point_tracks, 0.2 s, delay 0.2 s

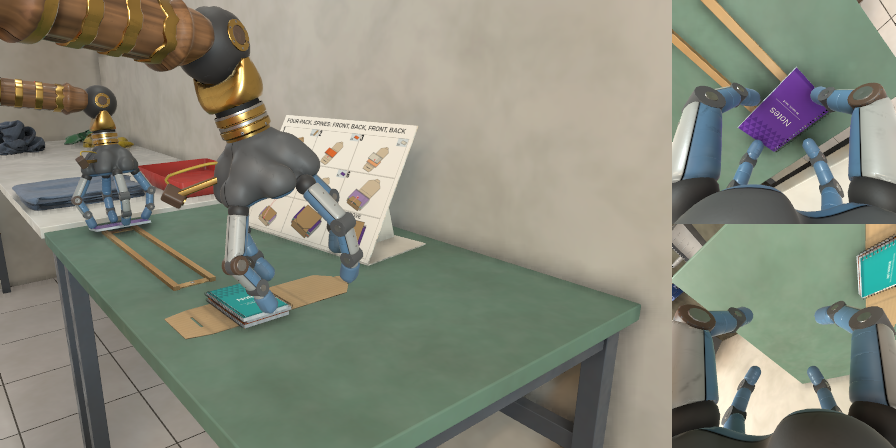R -41 56 696, 34 89 32, 56 -46 69, 120, tips 0 -70 178, 70 0 179, 0 70 179, -69 0 179. L -540 -16 1382, 12 98 15, -81 18 -56, 106, tips 0 63 179, 58 0 178, 0 -63 179, -58 0 178. Base. Camera 1184, -1 -96 -27
0: (266.6, 180.1, 0.658)
1: (266.4, 298.1, 0.648)
2: (333.6, 240.5, 0.745)
3: (0.000, -0.070, 0.178)
4: (0.070, 0.000, 0.179)
5: (0.000, 0.070, 0.179)
6: (-0.069, 0.000, 0.179)
10: (109.7, 168.4, 1.364)
11: (91.4, 220.9, 1.346)
12: (143.6, 212.1, 1.417)
13: (0.000, 0.063, 0.179)
14: (0.058, 0.000, 0.178)
15: (0.000, -0.063, 0.179)
16: (-0.058, 0.000, 0.178)
base: (0.000, 0.000, 0.000)

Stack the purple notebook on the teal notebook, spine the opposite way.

0: (266.8, 180.0, 0.659)
1: (266.6, 298.0, 0.648)
2: (333.9, 240.4, 0.745)
5: (0.000, 0.071, 0.179)
6: (-0.070, 0.000, 0.179)
10: (109.6, 164.8, 1.358)
11: (94.2, 217.0, 1.347)
12: (140.4, 209.2, 1.410)
13: (0.000, 0.050, 0.176)
14: (0.044, 0.000, 0.175)
15: (0.000, -0.044, 0.175)
16: (-0.044, 0.000, 0.175)
